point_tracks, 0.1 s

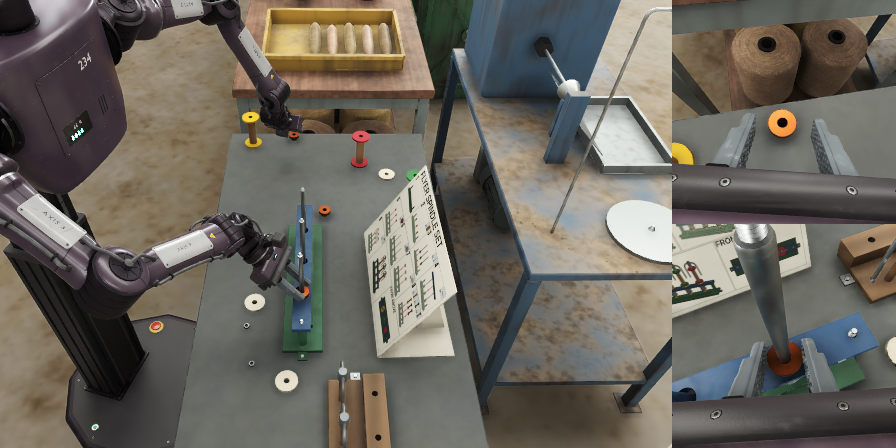R -80 150 1261, 67 64 37, -28 69 -67, 33. L -145 -315 1782, 16 0 99, 97 18 -16, 52. Base. Camera 1124, 2 -70 -72
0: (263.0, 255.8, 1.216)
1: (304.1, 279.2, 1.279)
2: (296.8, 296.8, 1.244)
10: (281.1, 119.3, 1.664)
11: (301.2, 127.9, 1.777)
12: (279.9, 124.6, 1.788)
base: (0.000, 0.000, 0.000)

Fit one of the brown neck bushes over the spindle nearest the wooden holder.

0: (262.3, 259.3, 1.226)
1: (300.7, 287.9, 1.278)
2: (297.9, 294.5, 1.265)
10: (281.2, 119.4, 1.664)
11: (301.3, 128.1, 1.777)
12: (280.0, 124.7, 1.788)
